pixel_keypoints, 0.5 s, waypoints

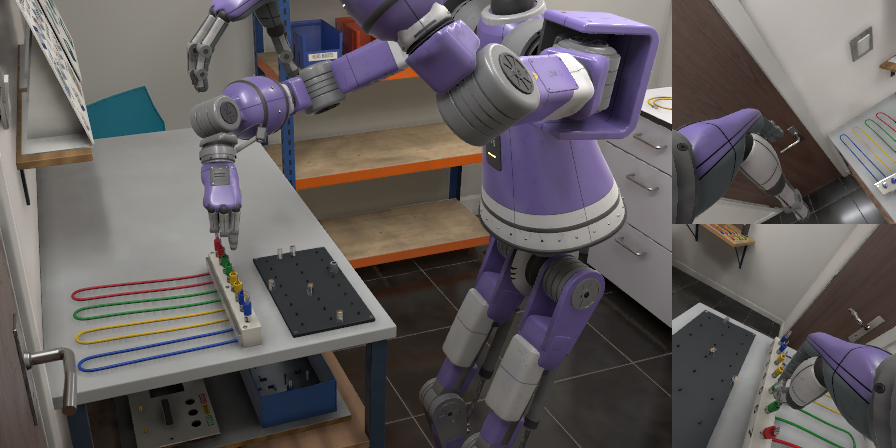R -186 29 1435, 1 89 45, 13 45 -88, 0, tips 15 36 124, 16 57 125, 6 44 64, -10 42 57. L -111 -187 990, 0 89 45, 94 -16 31, 96, tips 15 12 123, 21 -106 124, 4 -106 125, -13 -107 122. Base. Camera 773, -1 -89 -45

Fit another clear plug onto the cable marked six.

R382428507386515506388523506t502512496i501488495m500500499r500501499 L404133500 B500500500
